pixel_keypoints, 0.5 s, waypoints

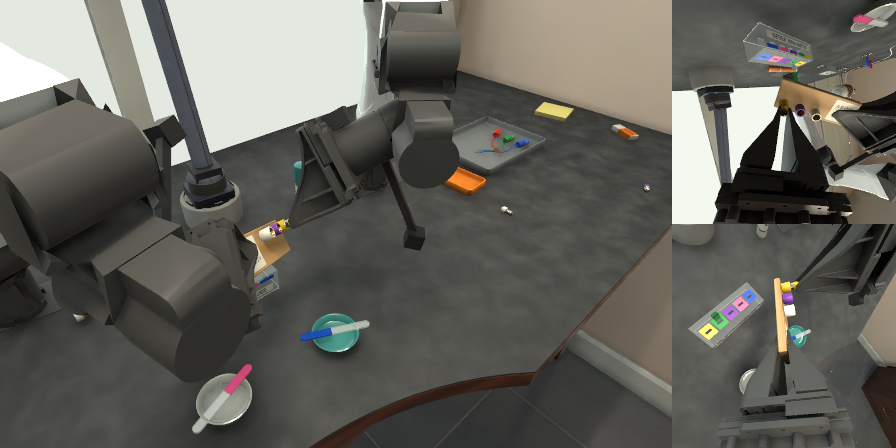R -95 28 445, 37 21 90, 87 -41 -27, 8. L -45 -6 518, -87 41 28, -17 28 -95, 9. Camera 447, 0 -79 -61

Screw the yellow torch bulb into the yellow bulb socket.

R326503500402543497418532502 L550428499457498489466485510
